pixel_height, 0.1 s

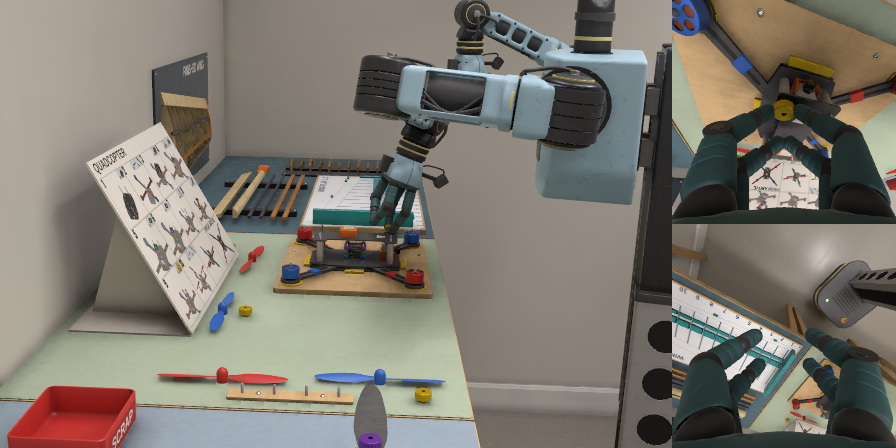R 299 255 1960, 0 100 0, 45 0 -89, 42, tips 19 -29 131, 19 29 131, -19 29 131, -19 -29 131. L 99 421 1612, -35 93 -8, 23 0 -97, 16, tips 19 16 131, 19 -16 131, -19 -6 127, -19 7 127. Base. Camera 509, 1 26 97, 100 -2 0

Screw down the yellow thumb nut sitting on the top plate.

R465113254t500499501i500500500m500500500r500500500 L382220089500551500485t500489496i501517493m500504498r500495498 B500500500
